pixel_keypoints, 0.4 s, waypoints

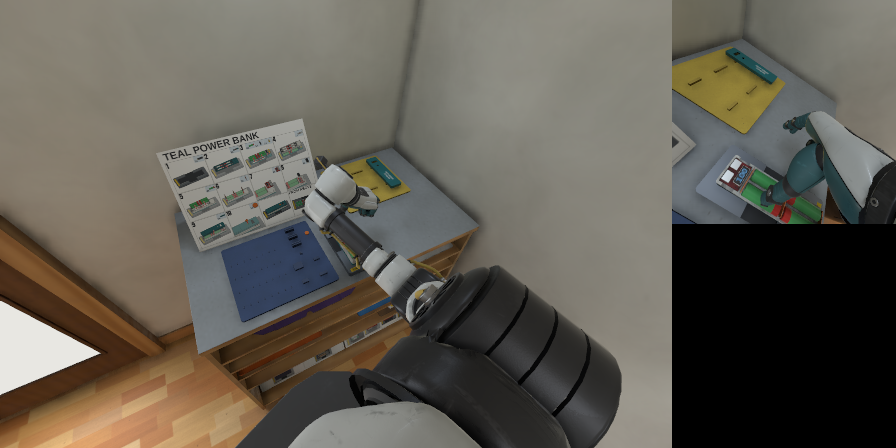R 57 -33 848, -12 55 82, 85 -37 38, 96, tips 15 -12 123, 24 104 125, 7 106 125, -10 40 66, -21 39 60. Base. Head -46 48. Camera 1523, 0 -67 -75

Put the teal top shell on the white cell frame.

R524442504t500500500i500501500m500499500r500500500l500500500 B485421567
